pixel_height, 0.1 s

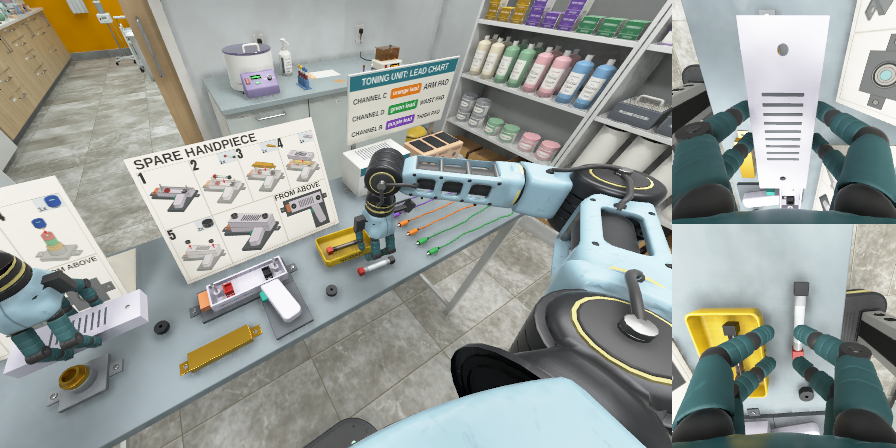R 88 476 379, 0 100 1, 41 1 -91, 17, tips 18 -17 131, 19 17 131, -19 17 131, -19 -17 131. L -419 413 164, 0 100 0, -49 0 87, 52, tips 19 33 131, 19 -35 131, -19 -35 131, -19 33 131. Base. Camera 535, 0 72 70, 100 0 0

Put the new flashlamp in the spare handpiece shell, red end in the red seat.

R377255045499500500499t500501500i500500500m500500500r500500500 L081326122500500500485t500488498i501521496m501521496r501480495 B500500500
